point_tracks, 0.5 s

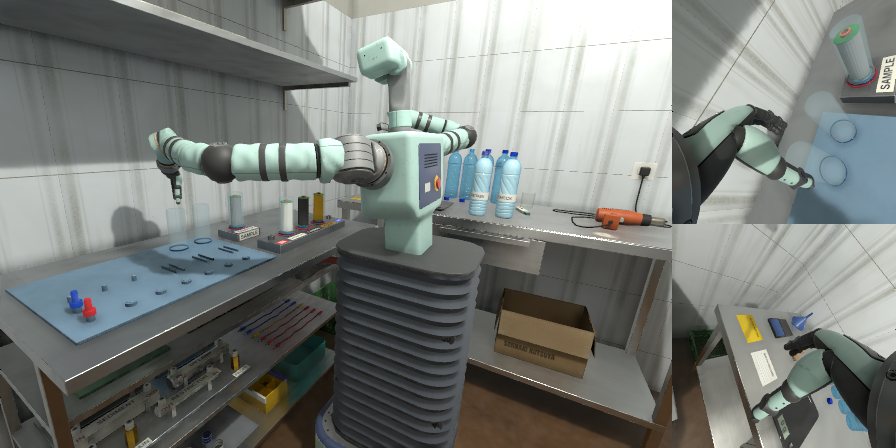R 243 -314 1490, -3 96 27, 2 -27 96, 81, tips 13 -10 103, 18 89 104, 3 90 105. L -518 -84 1052, -2 96 27, 44 25 -86, 72, tips 13 3 105, 20 -82 105, 5 -81 105. Base. Camera 393, 3 -96 -26
0: (389.4, 128.2, 1.458)
1: (388.9, 155.9, 1.441)
2: (385.9, 154.5, 1.538)
3: (0.013, -0.010, 0.103)
4: (0.018, 0.089, 0.104)
5: (0.003, 0.090, 0.105)
10: (172.4, 160.2, 1.020)
11: (176.8, 200.1, 1.013)
12: (176.5, 195.0, 1.092)
13: (0.013, 0.003, 0.105)
14: (0.020, -0.082, 0.105)
15: (0.005, -0.081, 0.105)
base: (0.000, 0.000, 0.000)

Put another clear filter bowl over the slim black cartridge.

0: (389.4, 128.1, 1.458)
1: (389.0, 155.8, 1.441)
2: (385.9, 154.5, 1.538)
10: (169.5, 163.4, 1.020)
11: (174.2, 203.3, 1.012)
12: (172.9, 198.0, 1.090)
14: (0.020, -0.081, 0.106)
15: (0.004, -0.082, 0.105)
